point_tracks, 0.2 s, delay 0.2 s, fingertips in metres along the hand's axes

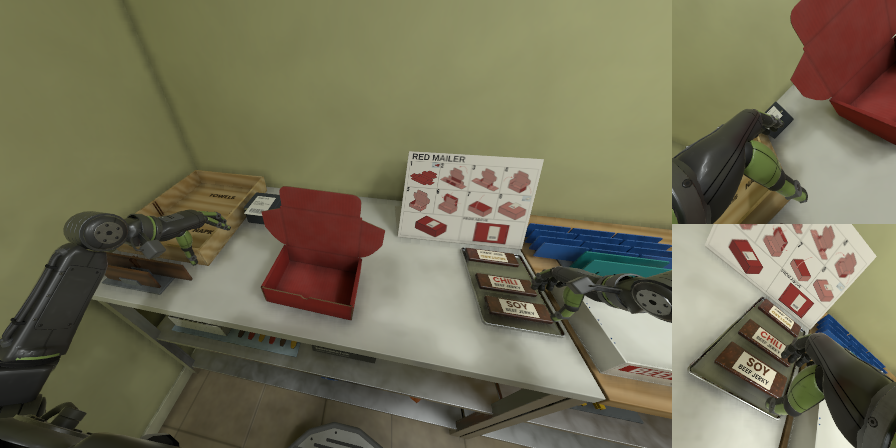R 512 186 544, -1 75 66, 17 -65 75, 66, tips 15 6 124, 21 88 125, 4 87 125, -13 88 121, -28 91 108. L -333 50 594, 12 58 81, -45 76 -47, 96, tips 15 12 123, 21 -104 125, 4 -106 126, -13 -106 121, -28 -103 103. Base. Camera 580, 0 -75 -66
0: (581.9, 268.8, 0.465)
1: (555.9, 316.5, 0.512)
2: (536.8, 284.4, 0.576)
3 thumb: (0.015, 0.006, 0.124)
4 index: (0.021, 0.088, 0.125)
5 middle: (0.004, 0.087, 0.125)
6 ring: (-0.013, 0.088, 0.121)
7 little: (-0.028, 0.091, 0.108)
10: (178.5, 214.2, 0.497)
11: (193.1, 260.0, 0.566)
12: (224.5, 225.1, 0.621)
13 thumb: (0.015, 0.012, 0.123)
14 index: (0.021, -0.104, 0.125)
15 middle: (0.004, -0.106, 0.126)
16 ring: (-0.013, -0.106, 0.121)
17 little: (-0.028, -0.103, 0.103)
base: (0.000, 0.000, 0.000)

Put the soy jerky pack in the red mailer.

0: (563.0, 271.2, 0.486)
1: (539.6, 316.8, 0.533)
2: (523.1, 285.8, 0.597)
4 index: (0.020, 0.088, 0.125)
10: (178.6, 214.3, 0.497)
11: (193.1, 260.0, 0.566)
12: (224.5, 225.1, 0.621)
13 thumb: (0.015, 0.012, 0.124)
14 index: (0.021, -0.106, 0.124)
16 ring: (-0.013, -0.106, 0.122)
17 little: (-0.028, -0.105, 0.103)
